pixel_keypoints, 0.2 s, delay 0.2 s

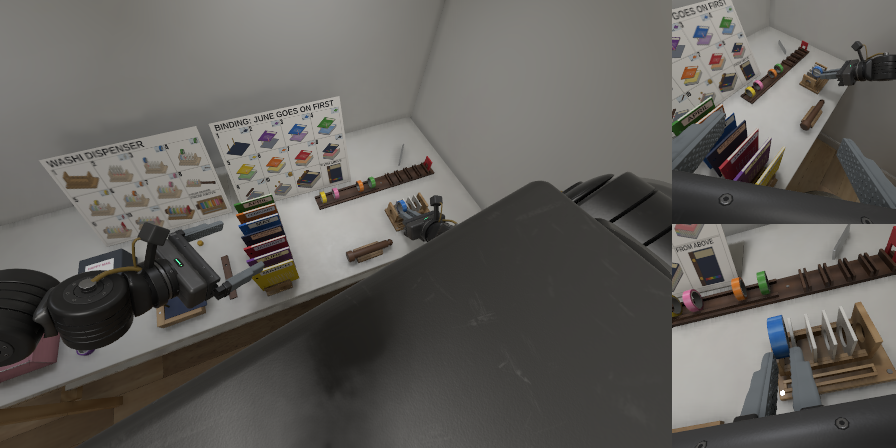R 226 -32 841, -29 -37 88, 93 -31 18, 13. L -187 43 490, 55 -30 78, 74 62 -28, 110. Base. Camera 1606, 0 -49 -87

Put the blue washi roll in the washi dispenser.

R588512535564492532570489529 L333577500 B500500500
